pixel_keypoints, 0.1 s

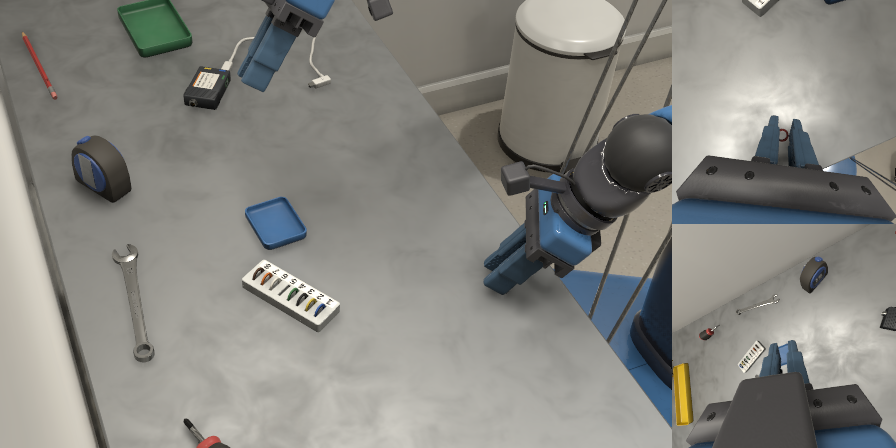R -90 -168 1134, -49 82 28, -26 -45 85, 13. L 184 54 1136, -53 56 64, 12 -70 71, 18. Camera 854, 1 -71 -70

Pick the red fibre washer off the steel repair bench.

R470139500 L734483502662557500661588503
